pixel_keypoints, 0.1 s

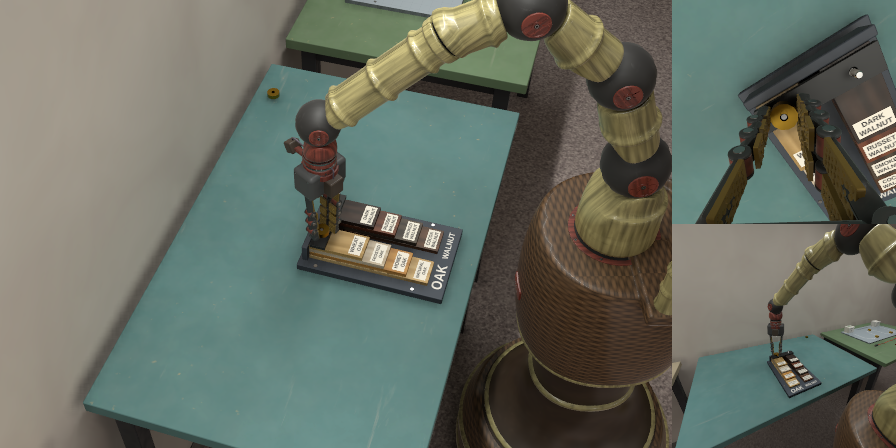R -28 4 1845, 1 65 76, 72 -53 45, 28. Base. Camera 1487, -1 -65 -76

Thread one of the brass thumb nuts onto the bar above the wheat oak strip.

R484439500480503505489500495 B500500500
